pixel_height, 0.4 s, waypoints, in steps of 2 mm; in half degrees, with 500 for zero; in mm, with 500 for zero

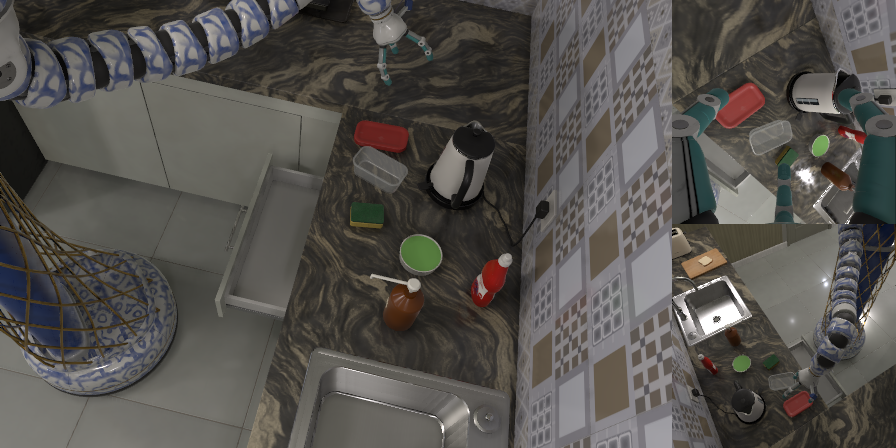R 280 1040 1168, 52 85 -11, 23 -26 -94, 128, tips 0 -73 146, 62 36 147, -62 36 147. Camera 2254, 8 85 52, 100 -9 0

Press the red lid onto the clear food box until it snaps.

R395090552t500500500i500500500m500500500
